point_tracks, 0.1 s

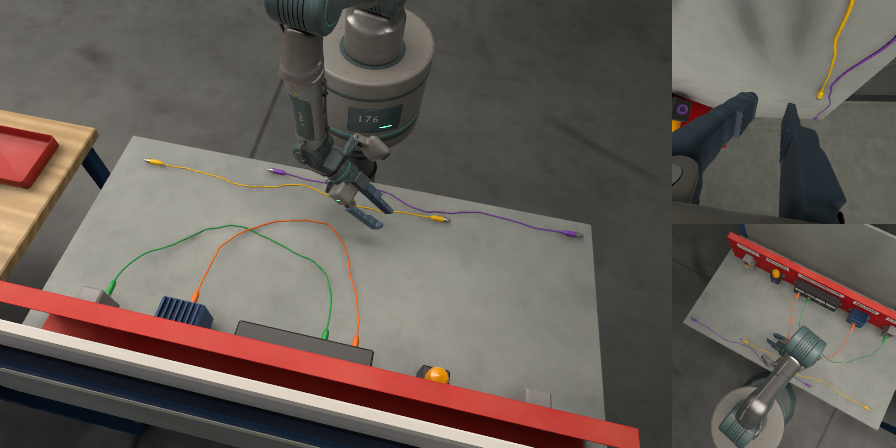R 124 -31 1130, 71 58 39, 51 -81 29, 34. Base. Camera 1917, 2 -50 -86
0: (351.0, 180.7, 1.083)
1: (379.3, 219.1, 1.122)
2: (389.4, 201.9, 1.138)
base: (0.000, 0.000, 0.000)

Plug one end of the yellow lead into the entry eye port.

0: (370.0, 180.0, 1.090)
1: (400.4, 214.3, 1.135)
2: (407.5, 196.0, 1.152)
